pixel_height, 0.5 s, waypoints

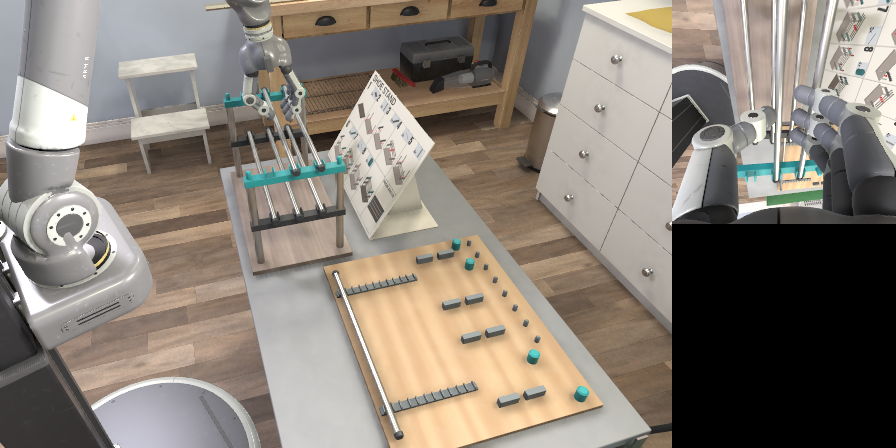R -145 581 1110, 13 99 3, 95 -13 27, 18, tips 0 -21 175, 30 20 178, 0 20 178, -30 20 178. Base. Camera 900, -1 64 76, 100 1 0

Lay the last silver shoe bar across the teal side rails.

R298116348499501504502t500499500i500500500m500500500 B500500500
